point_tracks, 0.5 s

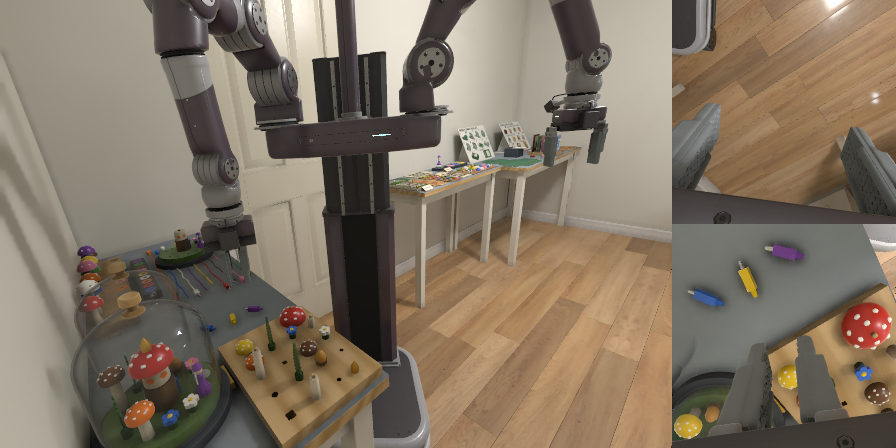R -202 109 625, 8 94 33, 95 -16 25, 22. L 592 -161 758, 8 94 32, 99 -5 -10, 94. Base. Camera 1199, -8 -94 -32
0: (226.4, 220.8, 0.585)
1: (227.0, 277.5, 0.619)
2: (248.0, 273.3, 0.630)
10: (578.4, 108.3, 0.719)
11: (594.3, 157.4, 0.753)
12: (545.8, 160.8, 0.764)
base: (0.000, 0.000, 0.000)

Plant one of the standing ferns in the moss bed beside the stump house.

0: (253.6, 240.2, 0.492)
1: (253.4, 306.8, 0.523)
2: (277.1, 299.6, 0.538)
10: (578.4, 108.4, 0.719)
11: (594.2, 157.4, 0.753)
12: (545.8, 160.8, 0.764)
